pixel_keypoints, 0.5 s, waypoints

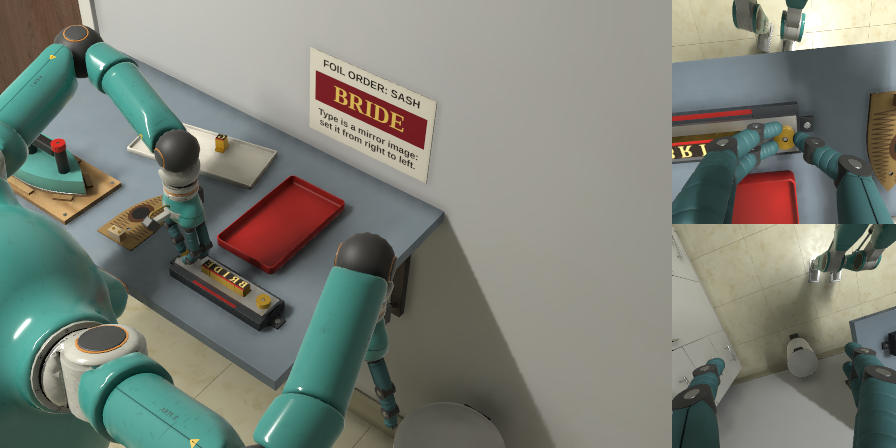R 28 217 1213, -3 73 68, -61 -56 57, 126, tips 0 -75 146, 12 74 147, -12 74 147. L -273 50 1621, -4 73 68, -70 -51 50, 13, tips 0 18 146, 12 -10 146, -12 -13 145. Base. Camera 1207, 3 -73 -68

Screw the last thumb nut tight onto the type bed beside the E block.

R524648499553787499488683499 L346468502348536500354544504t500492498i500501499m500502499 B500500500
